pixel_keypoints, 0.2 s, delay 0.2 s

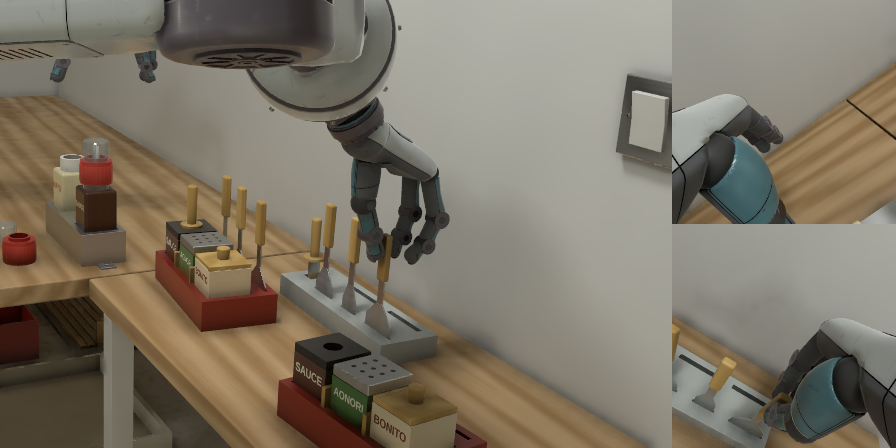R 64 27 1225, -6 96 28, 86 -9 49, 11, tips 30 46 154, 31 72 153, 6 84 154. L -370 -243 1605, -7 96 29, -90 7 -43, 119, tips 21 14 152, 30 -130 154, 6 -130 154. Base. Camera 516, 7 -96 -29

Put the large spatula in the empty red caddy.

R562349489547497491561494487t502512496i499491497m500500500 B500500500
